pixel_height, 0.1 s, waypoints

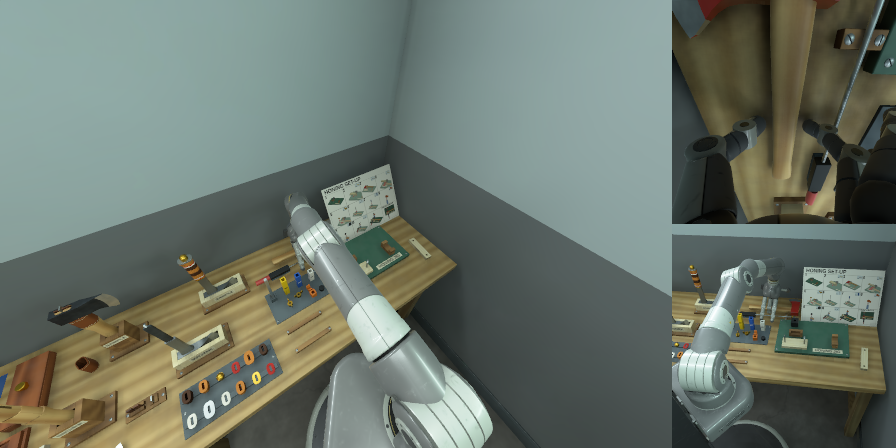R -191 892 665, -11 99 -10, 52 -3 -85, 50, tips 0 -37 176, 30 125 157, 0 36 178, -30 125 157. Base. Camera 917, 0 73 68, 100 0 0

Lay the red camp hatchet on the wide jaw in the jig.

R296249022500498499501t500500500i500500500m500500500r500500500 B500500500
